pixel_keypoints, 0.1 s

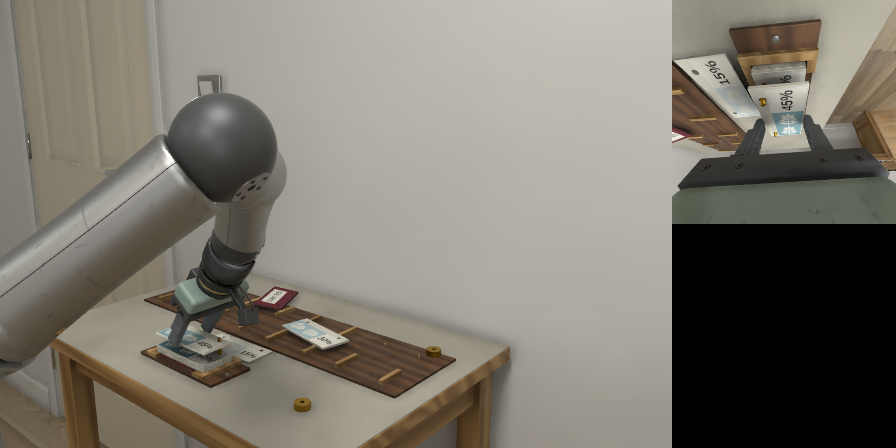R -237 177 1076, -43 70 57, -66 18 -73, 55. Base. Camera 466, -1 -97 -22

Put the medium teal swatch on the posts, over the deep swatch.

R379590501371651498339670505 B500500500
